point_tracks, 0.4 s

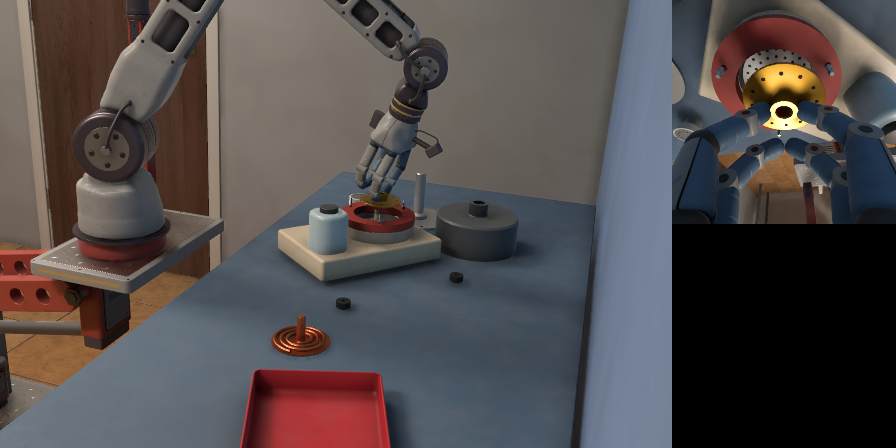R 70 -70 1422, -34 81 48, -49 28 -82, 21, tips 19 -18 147, 18 19 147, -18 8 144, -18 -8 144. Camera 551, 4 -94 -34
0: (396.5, 129.5, 1.365)
1: (377.3, 183.0, 1.439)
2: (367.4, 188.2, 1.405)
3: (0.019, -0.018, 0.147)
4: (0.018, 0.019, 0.147)
5: (-0.018, 0.008, 0.144)
6: (-0.018, -0.008, 0.144)

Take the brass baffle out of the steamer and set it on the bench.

0: (411.8, 134.6, 1.277)
1: (387.8, 192.2, 1.344)
2: (381.5, 195.7, 1.323)
3: (0.019, -0.006, 0.142)
4: (0.018, 0.002, 0.139)
5: (-0.018, 0.001, 0.140)
6: (-0.018, -0.001, 0.140)
